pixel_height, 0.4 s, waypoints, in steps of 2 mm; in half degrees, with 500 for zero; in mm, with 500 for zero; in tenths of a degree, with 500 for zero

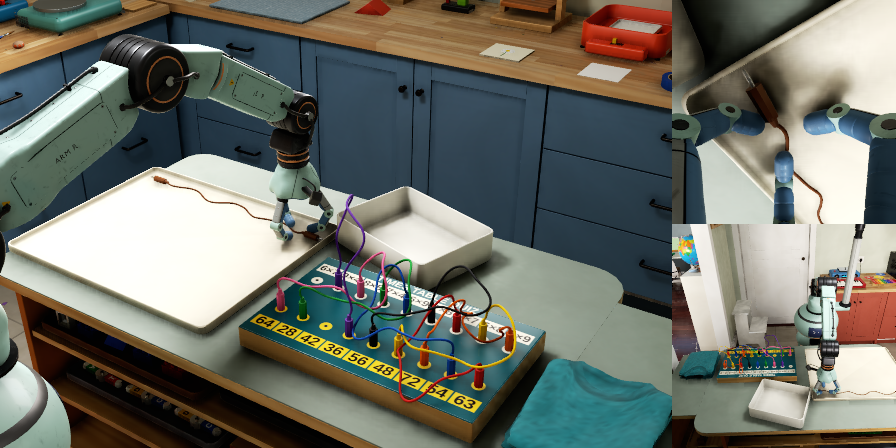R -92 860 1498, 0 100 0, -100 0 4, 38, tips 0 -27 132, 23 13 133, -23 14 133. Base. Camera 1669, -1 49 87, 100 2 0

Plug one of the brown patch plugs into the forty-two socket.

R287235406500500500499t500500500i500500500m500500500 B500500500
